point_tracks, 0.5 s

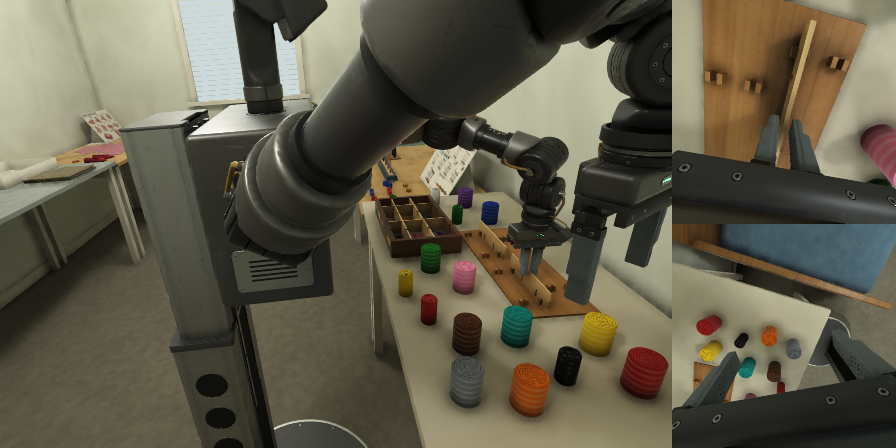R 292 50 403, 7 91 40, -85 26 -45, 110. L 479 113 942, 6 91 41, -100 7 0, 14. Base. Camera 571, -7 -91 -41
0: (638.3, 159.4, 0.355)
1: (639.4, 252.0, 0.432)
2: (574.4, 290.7, 0.374)
10: (535.2, 224.4, 0.893)
11: (520.9, 268.7, 0.942)
12: (534.6, 267.8, 0.942)
base: (0.000, 0.000, 0.000)

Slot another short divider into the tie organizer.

0: (637.9, 159.1, 0.355)
1: (639.1, 251.7, 0.432)
2: (574.1, 290.4, 0.374)
10: (535.3, 232.6, 0.894)
11: (521.3, 276.5, 0.943)
12: (535.0, 275.5, 0.943)
